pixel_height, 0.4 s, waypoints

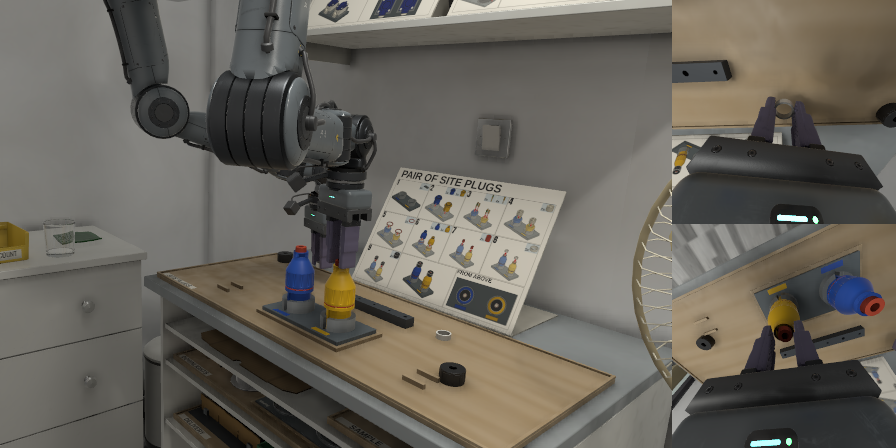R 23 250 944, 0 100 0, -54 0 84, 29. L -12 339 1243, 3 100 2, -50 0 87, 26. Base. Camera 398, 1 20 98, 100 -6 0

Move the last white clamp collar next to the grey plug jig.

R362251160500495500512 L314247109504500493475
